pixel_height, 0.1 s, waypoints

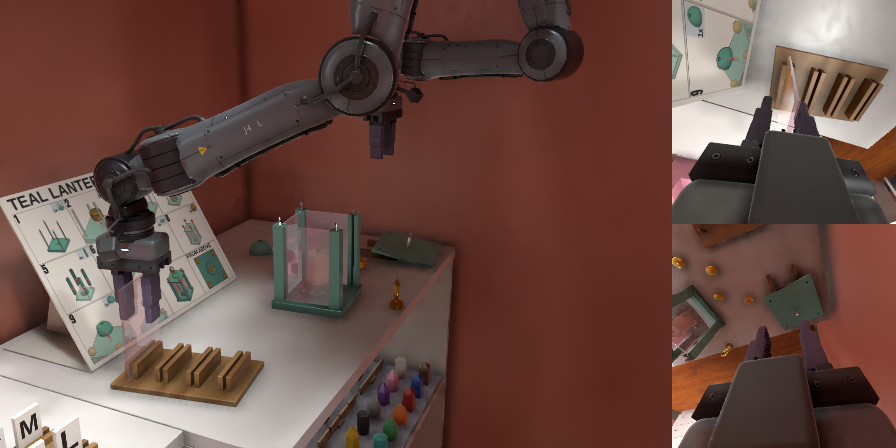R 105 277 1445, 0 100 0, 54 0 84, 40. L -297 419 902, 0 100 0, 97 0 -23, 32. Base. Camera 522, 0 30 96, 100 0 0

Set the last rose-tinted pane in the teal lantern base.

R381150245 L139310103500501501468 B500500500
